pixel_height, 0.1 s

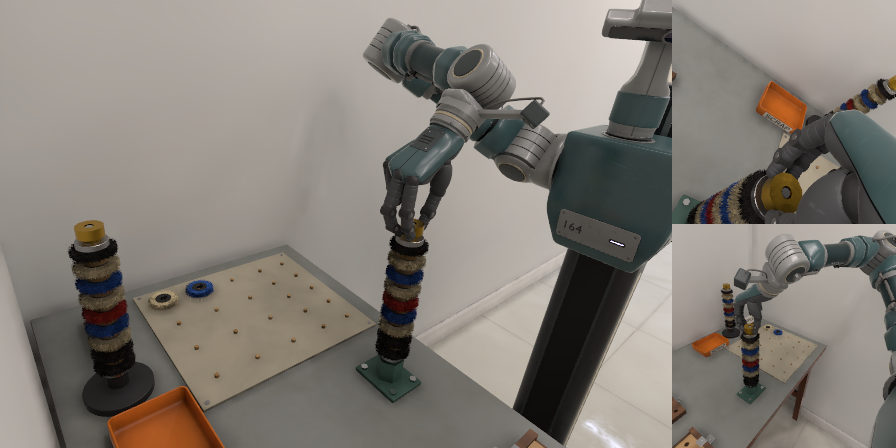R 130 252 546, 1 100 0, -82 1 -57, 23, tips 10 27 124, 25 62 125, 7 67 125, -10 42 56, -22 42 51. Base. Camera 535, 3 43 90, 100 -8 0

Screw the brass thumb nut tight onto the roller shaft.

R413225283500505500485t513532488i497487495m499484493r499501500l501499500 B500500500
